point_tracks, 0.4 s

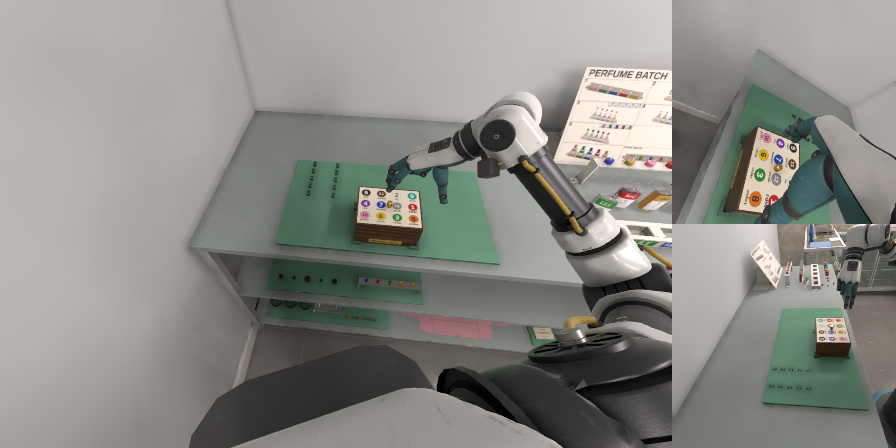R 178 -70 614, 0 60 80, -93 -29 22, 96, tips 15 -12 123, 23 106 124, 6 106 126, -10 40 66, -21 39 59. Base. Camera 674, 0 -60 -80
0: (430.4, 147.0, 0.518)
1: (442.4, 198.5, 0.602)
2: (390.0, 184.6, 0.627)
3: (0.015, -0.012, 0.123)
4: (0.023, 0.106, 0.124)
5: (0.006, 0.106, 0.126)
6: (-0.010, 0.040, 0.066)
7: (-0.021, 0.039, 0.059)
base: (0.000, 0.000, 0.000)

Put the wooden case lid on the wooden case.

done
